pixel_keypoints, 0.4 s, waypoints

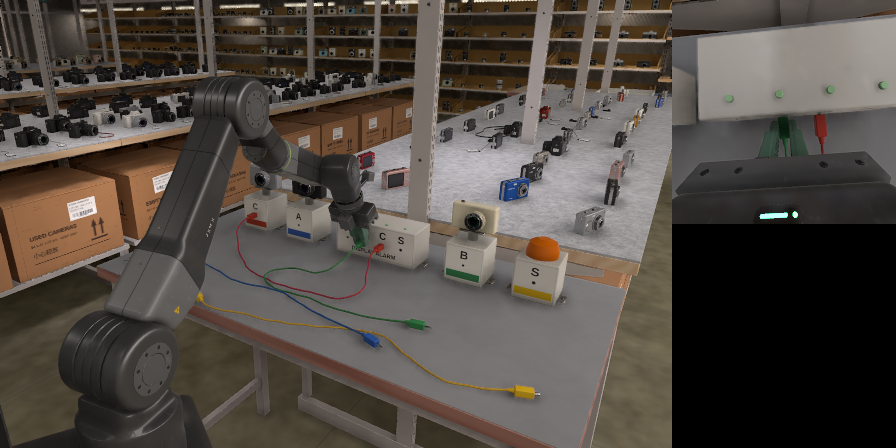R 64 41 1338, 23 72 65, 84 19 -51, 13. Base. Camera 570, 0 -94 -35

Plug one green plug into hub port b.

R514471499515520502532527496 B500500500
